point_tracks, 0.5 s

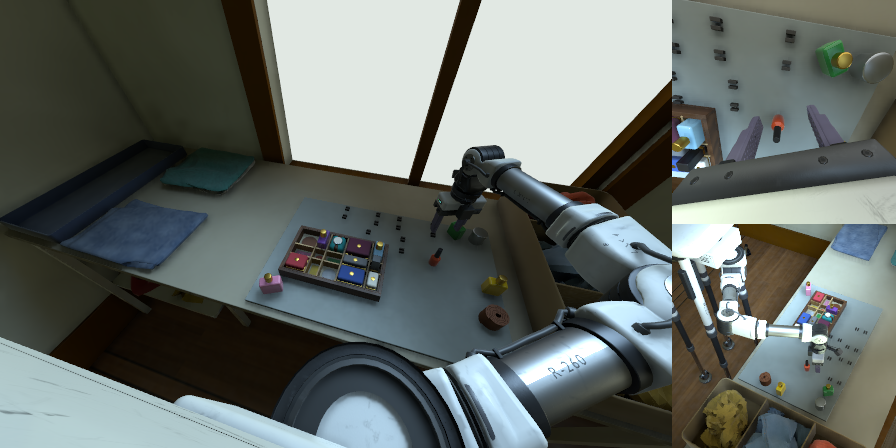R 329 10 670, -1 68 73, 100 -6 7, 63. Base. Camera 620, 0 -68 -74
0: (461.8, 195.4, 0.583)
1: (431.5, 227.1, 0.668)
2: (458.1, 225.5, 0.673)
base: (0.000, 0.000, 0.000)

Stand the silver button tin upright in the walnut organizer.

0: (501.8, 193.5, 0.615)
1: (470.2, 226.3, 0.694)
2: (491.1, 219.8, 0.713)
